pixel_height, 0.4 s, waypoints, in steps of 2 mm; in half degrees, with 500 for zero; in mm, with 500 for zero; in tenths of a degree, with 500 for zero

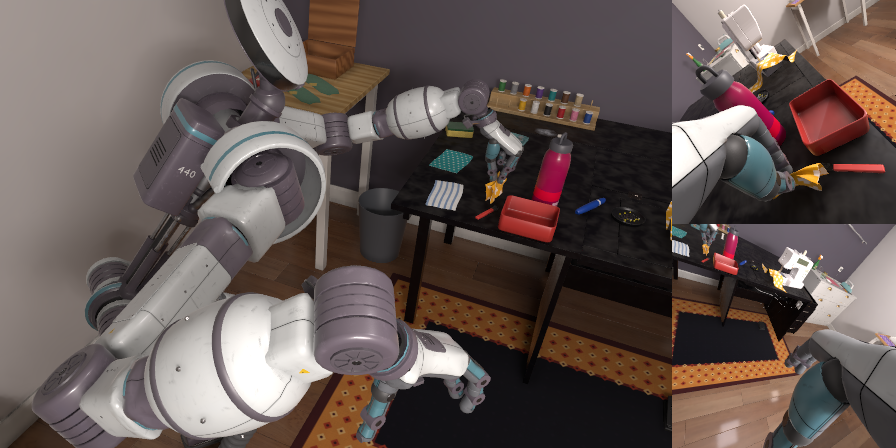R 131 609 473, 0 100 0, 90 0 43, 119, tips 21 -14 152, 30 130 154, 6 130 155. L 519 813 1474, 0 100 1, -95 -1 31, 0, tips 22 -47 154, 26 -66 155, 9 -56 79. Base. Camera 1643, 3 56 83, 100 -5 0

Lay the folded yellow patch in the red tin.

R415409517t500500500i500500500 L499166431500500500501t500489497i501510497m500500500
